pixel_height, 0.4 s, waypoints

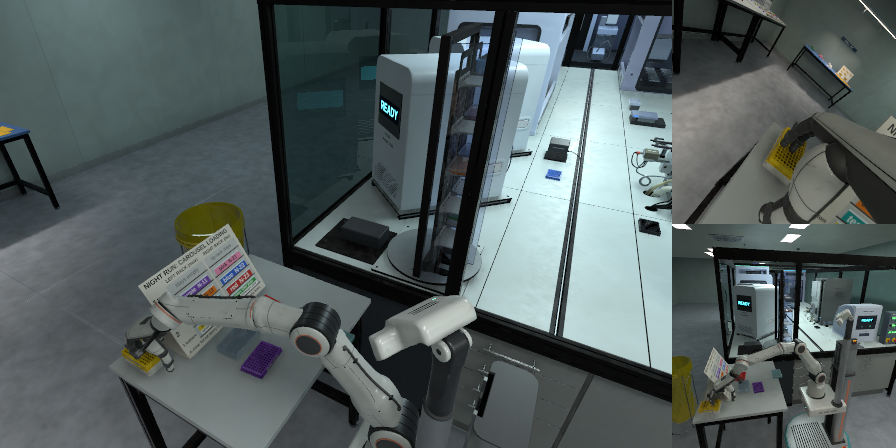R -572 1006 826, 0 100 5, -90 -2 44, 106, tips 22 3 176, 34 129 178, 9 131 178, -14 57 94, -30 55 85. Base. Camera 1094, 0 53 85, 100 1 0

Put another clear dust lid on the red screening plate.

R197354089497491500494t499502500i500498500m500496500r499500500l500501500 B500500500
